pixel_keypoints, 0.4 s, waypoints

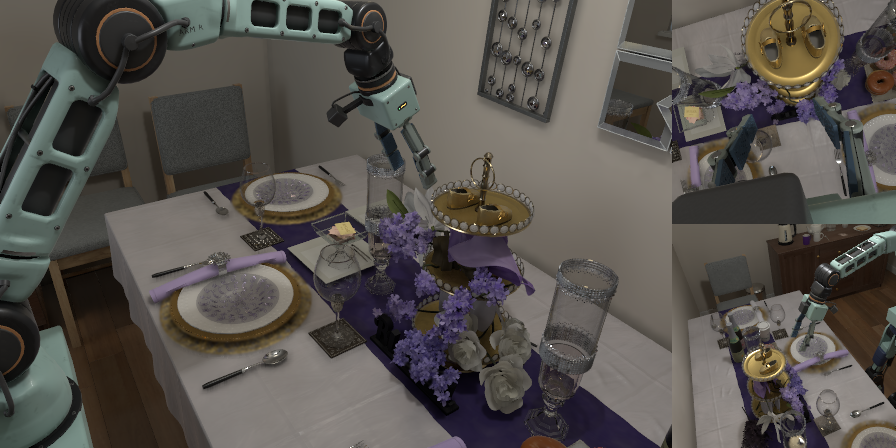R 132 -99 973, 37 67 65, 53 43 -74, 80. Camera 875, 0 -87 -50

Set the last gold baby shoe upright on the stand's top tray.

R553335500556402500591432500
